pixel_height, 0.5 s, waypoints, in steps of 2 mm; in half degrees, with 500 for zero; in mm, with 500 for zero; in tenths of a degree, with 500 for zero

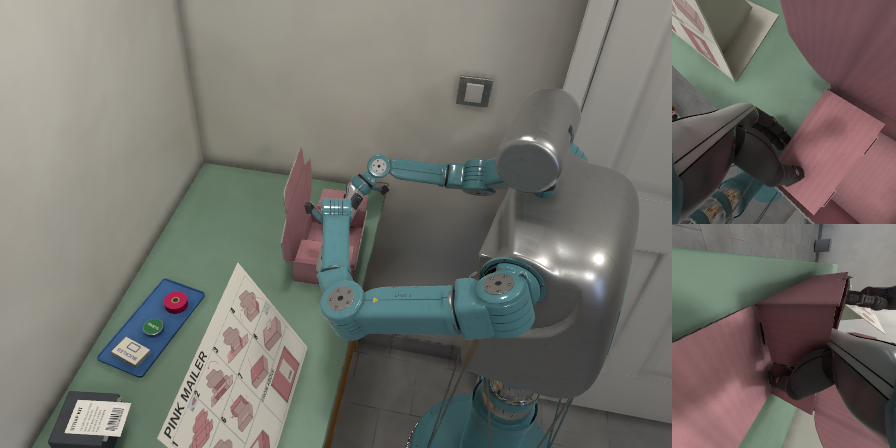R -11 1245 1344, -72 67 21, -16 13 -98, 0, tips 15 38 123, 21 50 125, 3 49 124. L 13 1192 1116, 24 80 55, 32 -60 73, 38, tips 15 -17 125, 21 -69 125, 4 -71 125. Base. Camera 2085, 1 68 73, 100 -1 0

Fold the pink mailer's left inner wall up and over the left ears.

R325222416501499501500t501538477i497476486m501494497 L334269437483501507498t500498500i500501499m500500500 B500500500
